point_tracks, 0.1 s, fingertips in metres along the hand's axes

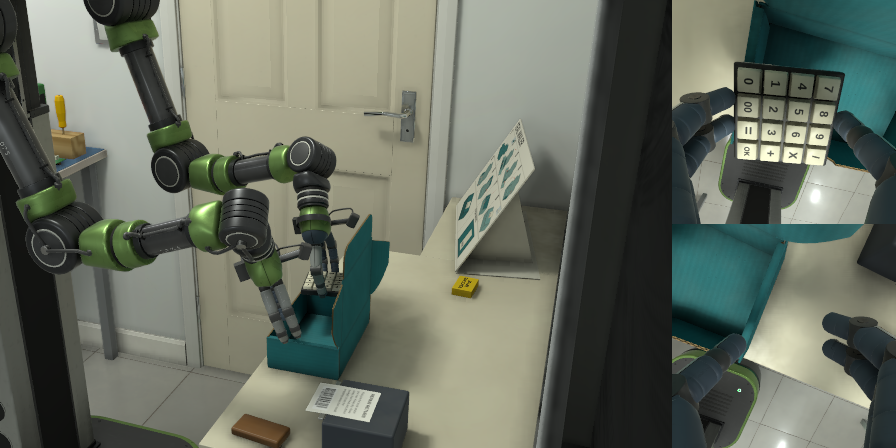R -86 169 1299, 30 88 35, 19 31 -93, 60, tips 0 -39 145, 12 37 146, -12 38 147. L -20 107 1484, 16 92 36, -14 38 -91, 76, tips 0 48 145, 12 -45 147, -12 -45 146. Base. Camera 1563, 1 -92 -39
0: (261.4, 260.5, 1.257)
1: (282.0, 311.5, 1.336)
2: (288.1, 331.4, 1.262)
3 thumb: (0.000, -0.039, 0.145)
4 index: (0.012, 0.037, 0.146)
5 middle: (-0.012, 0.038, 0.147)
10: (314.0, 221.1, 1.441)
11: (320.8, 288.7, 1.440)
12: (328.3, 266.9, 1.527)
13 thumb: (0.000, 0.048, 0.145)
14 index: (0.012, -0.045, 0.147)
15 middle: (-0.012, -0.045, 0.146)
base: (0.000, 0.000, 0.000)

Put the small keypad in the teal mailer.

0: (261.4, 260.6, 1.257)
1: (282.0, 311.6, 1.336)
2: (288.1, 331.5, 1.262)
4 index: (0.012, 0.038, 0.146)
10: (301.4, 232.1, 1.390)
11: (304.5, 300.6, 1.395)
12: (317.5, 281.5, 1.467)
13 thumb: (0.000, 0.036, 0.145)
14 index: (0.012, -0.036, 0.146)
15 middle: (-0.012, -0.033, 0.146)
